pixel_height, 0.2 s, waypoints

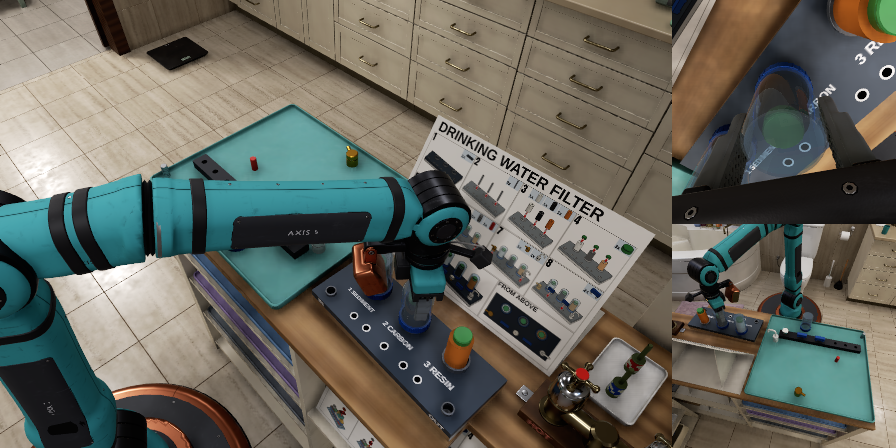R 120 729 485, 0 100 0, 3 0 -100, 55. Camera 844, -2 74 67, 100 3 0

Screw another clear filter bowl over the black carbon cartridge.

R417298112500521500490
